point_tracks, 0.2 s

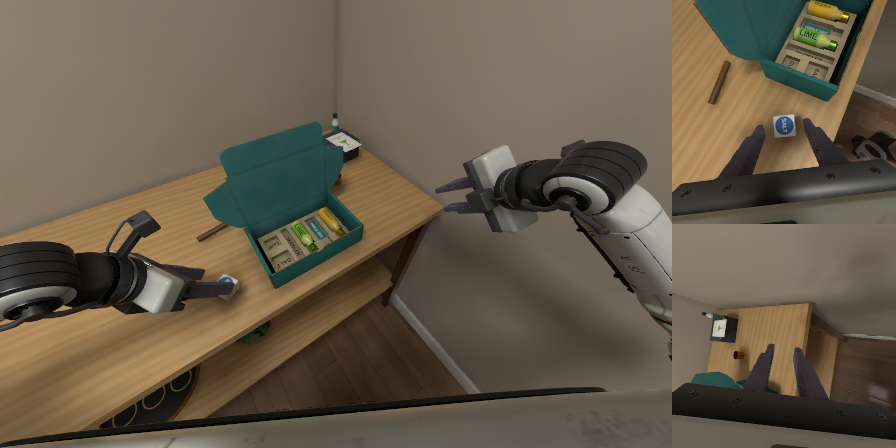R 248 -58 501, -11 -3 99, 45 89 8, 34. L -261 120 471, 18 25 95, 92 30 -25, 69. Base. Head -4 50. Camera 507, 0 -64 -77
0: (488.3, 191.4, 0.382)
1: (441.1, 186.2, 0.499)
2: (450.9, 207.9, 0.503)
10: (157.9, 279.4, 0.357)
11: (227.9, 288.1, 0.460)
12: (194.9, 272.6, 0.482)
base: (0.000, 0.000, 0.000)
head: (-0.071, 0.872)

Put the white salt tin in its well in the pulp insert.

0: (488.0, 191.3, 0.382)
1: (440.9, 186.2, 0.499)
2: (450.8, 207.8, 0.503)
10: (171.1, 279.9, 0.383)
11: (234.8, 289.3, 0.484)
12: (204.4, 273.1, 0.509)
